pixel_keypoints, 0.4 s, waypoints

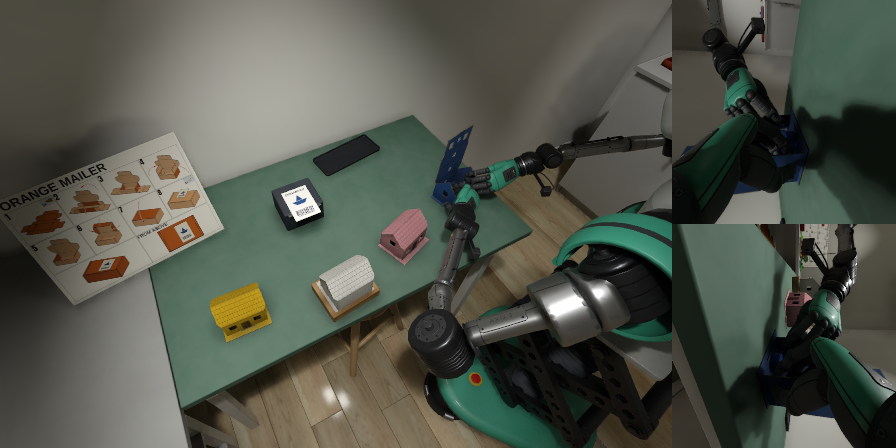R 419 -117 1112, -61 5 79, -67 50 -55, 9, tips 14 32 124, 25 56 125, 4 56 124, -12 53 120, -27 57 110. L 348 -66 1079, -28 -16 95, -85 50 -16, 8, tips 15 -32 124, 22 -54 124, 4 -55 125, -12 -54 122, -28 -57 110. Base. Camera 861, -2 -60 -80

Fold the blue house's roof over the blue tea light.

R686412446650425457644433450t500496500i497509500m500508501r500512501l500511500 L652455436618461443629449446t500504501i499490501m500490500r500488500l500489500 B500500500
